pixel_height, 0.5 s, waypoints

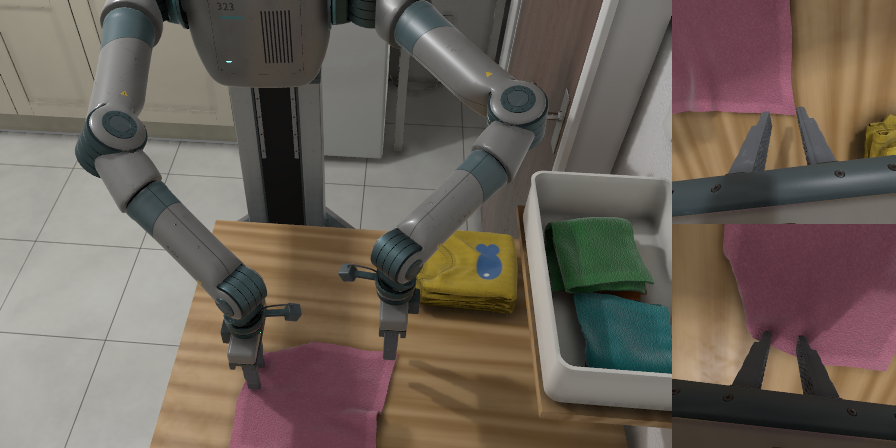R -165 1168 685, 1 100 0, -9 0 -100, 36. L 92 1120 719, 0 100 0, 9 0 100, 36. Base. Camera 1184, -1 74 68, 100 1 0

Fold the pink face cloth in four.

R255373013500500500490 B500500500
